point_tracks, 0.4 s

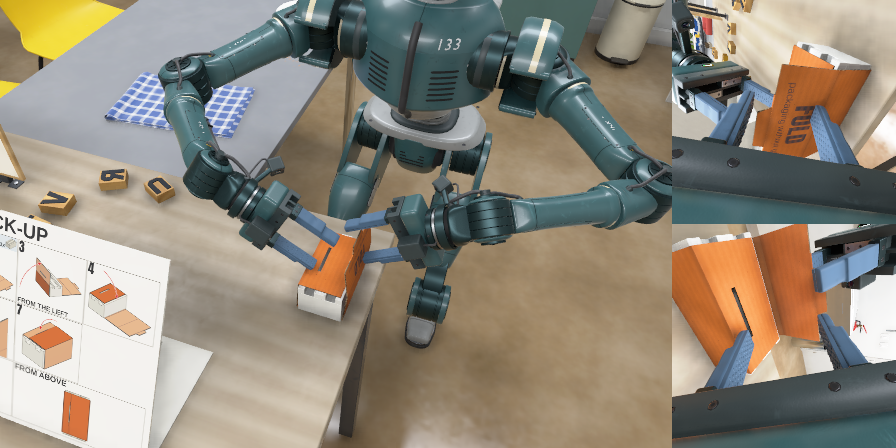R -27 41 883, 82 56 14, 47 -52 -71, 68. L 42 28 897, -85 16 50, 44 74 51, 60. Base. Camera 1562, 4 -70 -71
0: (255.2, 206.3, 0.867)
1: (306.2, 261.8, 0.915)
2: (331.3, 235.0, 0.852)
10: (430.9, 228.6, 0.838)
11: (371.3, 258.0, 0.918)
12: (350.7, 221.9, 0.877)
base: (0.000, 0.000, 0.000)

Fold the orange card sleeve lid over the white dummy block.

0: (252.8, 207.8, 0.871)
1: (303.4, 263.1, 0.919)
2: (328.5, 236.6, 0.856)
10: (425.7, 233.7, 0.839)
11: (364.5, 261.4, 0.917)
12: (345.3, 225.1, 0.874)
